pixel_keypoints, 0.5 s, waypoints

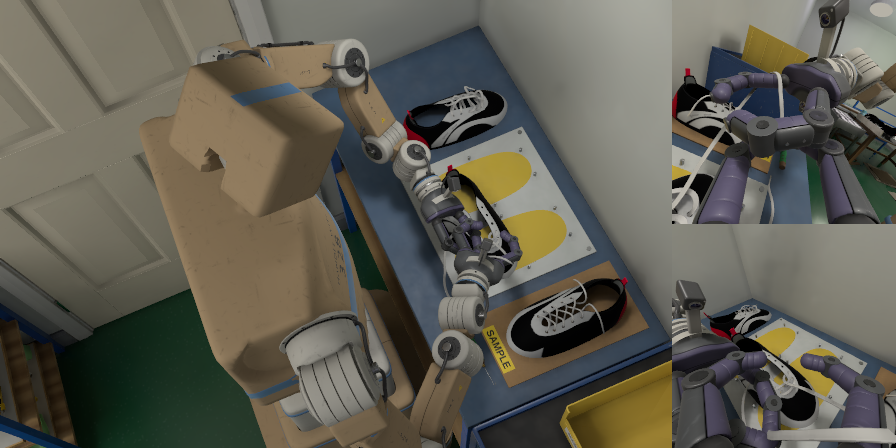R 305 6 1598, 36 -66 66, 92 35 -15, 34, tips 0 -26 130, 0 25 131. L 263 62 1592, 46 81 -36, -83 25 -50, 0, tips 0 4 146, 0 -7 147. Base. Camera 1660, -12 -41 -90

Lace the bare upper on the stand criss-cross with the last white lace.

R638571513641494505666507505t500500500i500500500 L599470520626544520633540520t500482490i500528484 B500500500
